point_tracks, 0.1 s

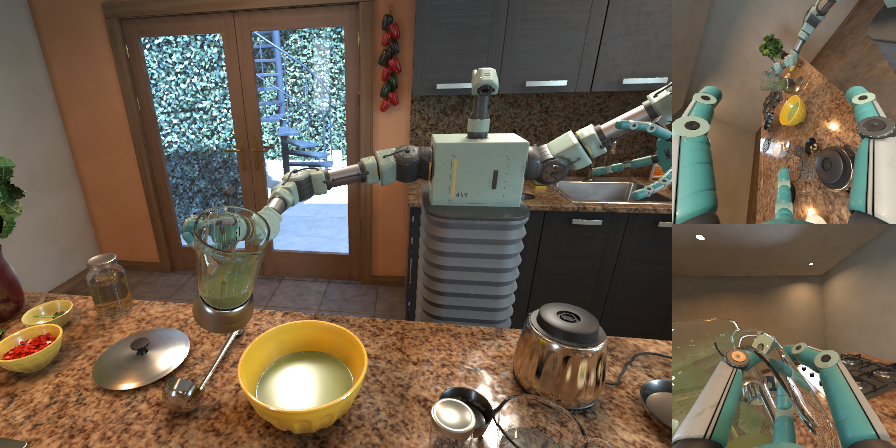R -306 11 790, -47 0 -88, -77 48 41, 7, tips 0 -19 153, 2 1 143, -10 7 146. L 591 -126 788, -97 17 17, 19 6 98, 142, tips 0 82 147, 71 -41 147, -71 -41 147. Camera 666, -3 -93 -37
0: (229.8, 227.7, 0.896)
1: (192.6, 225.3, 0.785)
2: (184.7, 231.5, 0.796)
3: (0.000, -0.019, 0.153)
4: (0.002, 0.001, 0.143)
5: (-0.010, 0.007, 0.146)
10: (683.5, 150.9, 0.767)
11: (599.0, 170.1, 0.867)
12: (642.2, 153.5, 0.708)
13: (0.000, 0.082, 0.147)
14: (0.071, -0.041, 0.147)
15: (-0.071, -0.041, 0.147)

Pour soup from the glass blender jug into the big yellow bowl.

0: (230.7, 226.4, 0.892)
1: (190.8, 221.5, 0.784)
2: (183.5, 230.7, 0.796)
3: (0.000, -0.024, 0.154)
5: (-0.013, 0.005, 0.146)
10: (683.6, 150.9, 0.768)
11: (599.2, 170.0, 0.868)
12: (642.5, 153.2, 0.709)
